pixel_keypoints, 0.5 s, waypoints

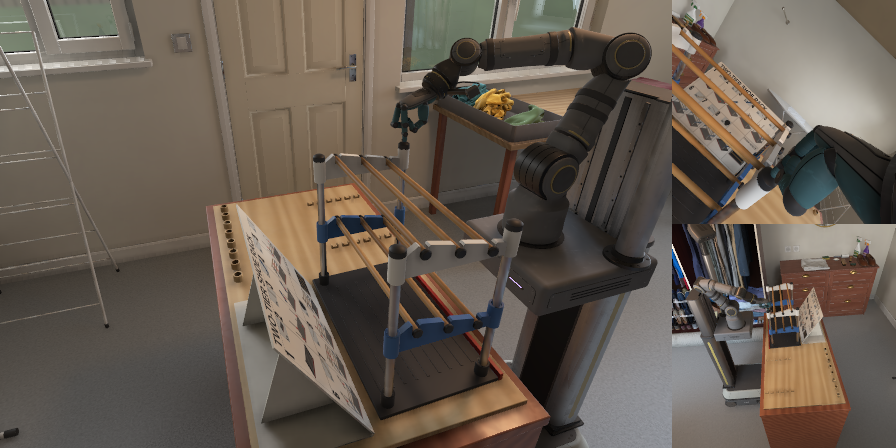R 152 -193 957, -19 91 37, -92 -4 -39, 0, tips 18 37 67, 15 39 104, 5 36 63. Base. Camera 704, -2 -86 -51

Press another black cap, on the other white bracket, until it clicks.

R581299509570381509563380509t500500500i499502501m500500500 B500500500
